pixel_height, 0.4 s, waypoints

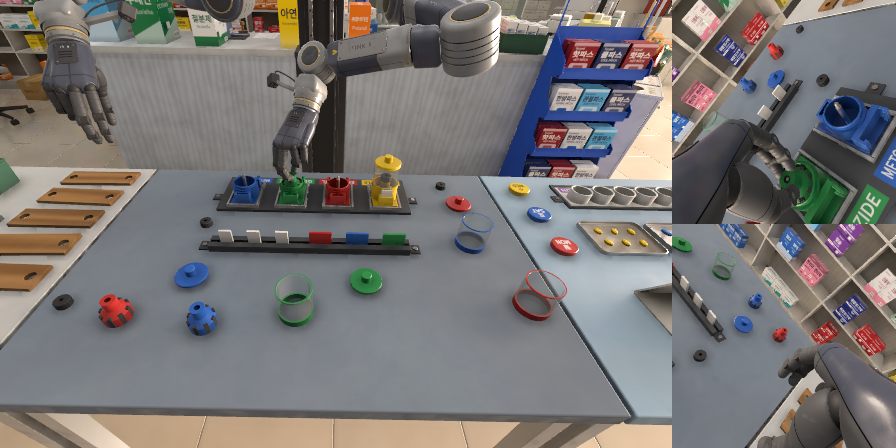R -425 242 567, 0 100 0, 33 0 -95, 67, tips 15 6 125, 24 88 125, 6 88 125, -10 40 66, -21 39 60. L -97 370 631, 1 100 -3, 44 2 90, 13, tips 15 -34 124, 23 -62 125, 6 -63 125, -10 -43 56, -22 -42 51. Base. Camera 445, 1 64 77, 100 -2 0

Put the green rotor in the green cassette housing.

R106126202500500500501t500500500i500500500m500500500r500500500l501500499 L291174065500500500487t500483494i499508497m500512495r500500500l500500500 B500500500
